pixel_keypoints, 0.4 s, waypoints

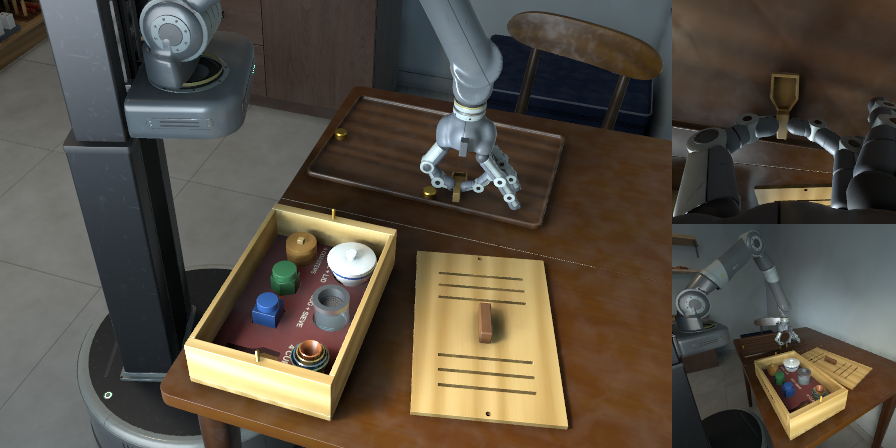R 247 -72 1513, -1 77 64, 98 14 -16, 9, tips 0 -19 157, 30 113 166, 0 14 159, -30 112 167. Base. Camera 936, 1 -77 -64

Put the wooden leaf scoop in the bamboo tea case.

R628366497616440497627442498t500505498i500487508m500492497r500487508 B500500500
